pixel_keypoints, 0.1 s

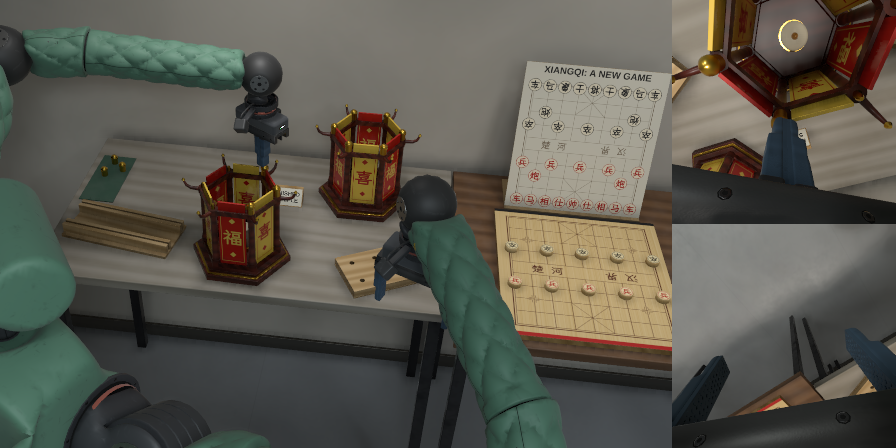R 126 134 1368, -4 78 62, -86 -35 38, 110. L -158 -139 1814, -3 78 63, -78 -41 46, 0. Base. Camera 1256, 4 -78 -63

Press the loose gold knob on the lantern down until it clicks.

R583537500611643500541598500 L425342506422409506431415505 B500500500
